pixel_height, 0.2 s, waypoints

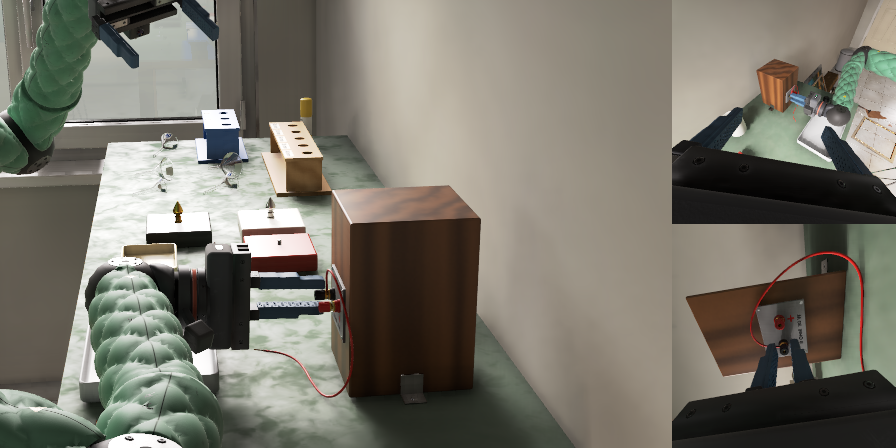R -24 447 1113, 99 5 16, -3 100 -8, 19. L -211 201 1373, 61 46 -64, -78 21 -59, 110. Base. Camera 537, 0 31 95, 100 0 0

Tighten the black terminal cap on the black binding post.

R311294090488499498507 L171042336500500500500 B500500500
